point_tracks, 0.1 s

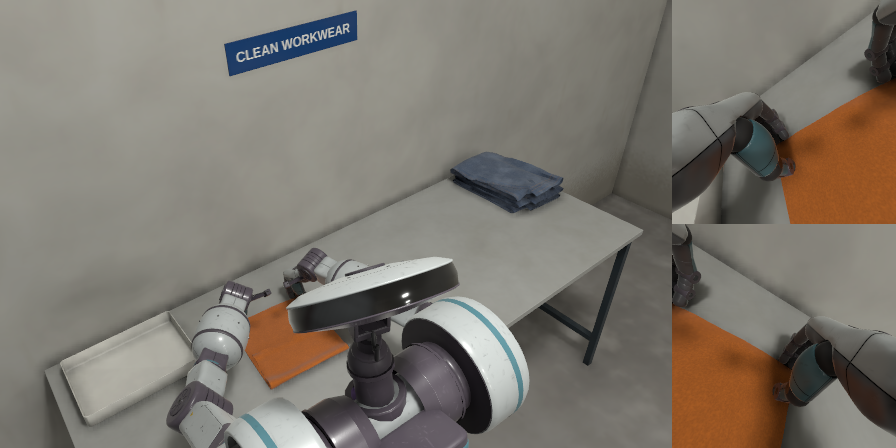R -136 260 1970, 5 81 58, -50 -48 72, 39, tips 21 28 153, 30 88 155, 6 88 154. L -325 335 1879, 6 81 58, 53 46 -71, 38, tips 21 -29 153, 30 -87 154, 6 -88 155. Base. Camera 2176, -4 -81 -58
0: (293.0, 271.0, 1.901)
1: (300.0, 302.1, 1.949)
2: (292.4, 292.4, 1.992)
3: (0.021, 0.028, 0.153)
4: (0.030, 0.088, 0.155)
5: (0.006, 0.088, 0.154)
10: (231.8, 296.6, 1.810)
11: (241.4, 328.2, 1.859)
12: (234.3, 318.0, 1.900)
13: (0.021, -0.029, 0.153)
14: (0.030, -0.087, 0.154)
15: (0.006, -0.088, 0.155)
base: (0.000, 0.000, 0.000)

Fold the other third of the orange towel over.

0: (293.3, 271.6, 1.903)
1: (299.7, 301.8, 1.955)
2: (293.1, 293.4, 1.991)
3: (0.021, 0.032, 0.153)
4: (0.030, 0.083, 0.154)
5: (0.006, 0.084, 0.154)
10: (231.8, 297.3, 1.812)
11: (240.7, 328.0, 1.865)
12: (234.8, 319.4, 1.899)
13: (0.021, -0.035, 0.154)
14: (0.030, -0.083, 0.155)
15: (0.006, -0.082, 0.155)
